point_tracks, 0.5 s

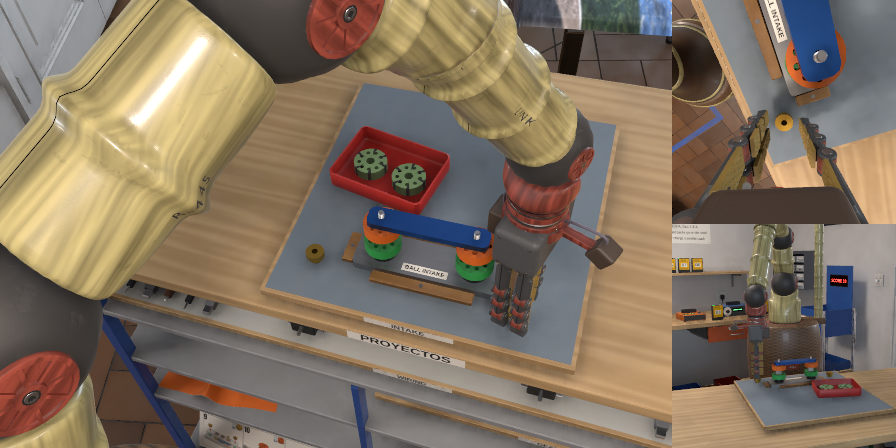R 227 96 933, 10 62 78, 59 -66 46, 40. Camera 868, -9 -62 -78
0: (529.5, 242.4, 0.840)
1: (507.6, 318.8, 0.920)
2: (531.0, 284.0, 0.947)

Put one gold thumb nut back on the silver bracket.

0: (527.5, 253.0, 0.855)
1: (510.7, 320.4, 0.940)
2: (525.3, 298.4, 0.957)
